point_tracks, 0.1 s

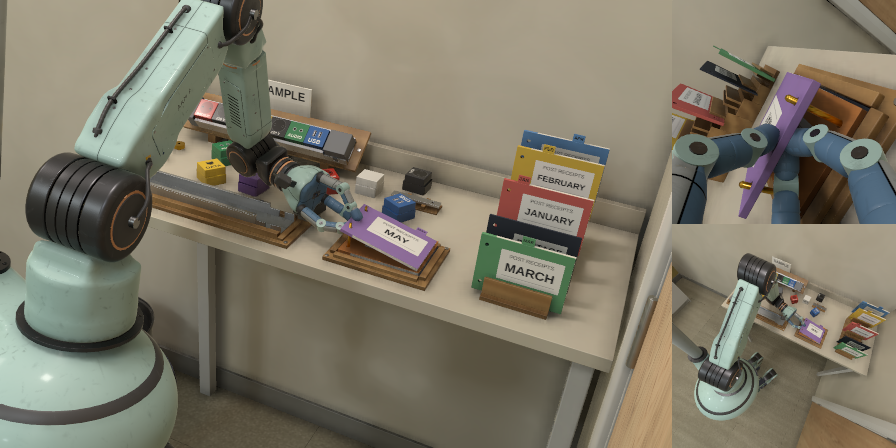R 31 -5 1324, 75 52 -40, -24 79 57, 1, tips 0 -11 146, 5 4 144, -5 5 145. Base. Camera 698, 7 -87 -49
0: (302.3, 185.7, 1.372)
1: (354.1, 215.3, 1.318)
2: (351.1, 224.5, 1.330)
3: (0.000, -0.011, 0.146)
4: (0.005, 0.004, 0.144)
5: (-0.005, 0.005, 0.145)
base: (0.000, 0.000, 0.000)

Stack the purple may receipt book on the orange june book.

0: (302.8, 185.7, 1.371)
1: (356.7, 209.1, 1.310)
2: (349.7, 230.4, 1.337)
3: (0.000, 0.014, 0.129)
4: (-0.021, -0.013, 0.119)
5: (0.023, -0.014, 0.119)
